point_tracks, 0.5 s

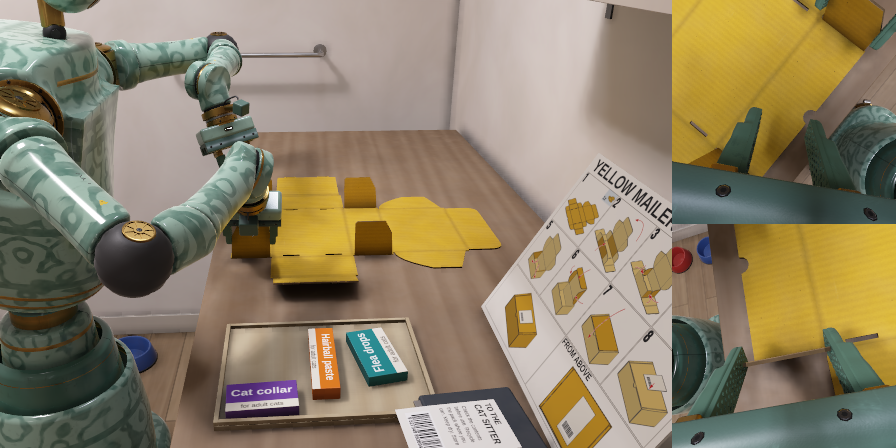R -158 24 1186, -8 53 85, 100 1 9, 69. L -188 -87 1293, 33 94 10, -84 34 -42, 41. Base. Camera 542, 1 -92 -40
0: (247.9, 199.8, 1.084)
1: (225.8, 235.5, 1.182)
2: (274.1, 235.9, 1.190)
10: (222.1, 123.6, 1.281)
11: (228.7, 184.7, 1.281)
12: (255.7, 175.5, 1.306)
base: (0.000, 0.000, 0.000)

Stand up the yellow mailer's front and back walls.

0: (277.8, 200.8, 1.090)
1: (238.7, 226.0, 1.177)
2: (276.5, 240.0, 1.194)
10: (216.8, 138.4, 1.271)
11: (225.0, 199.6, 1.265)
12: (253.5, 188.3, 1.269)
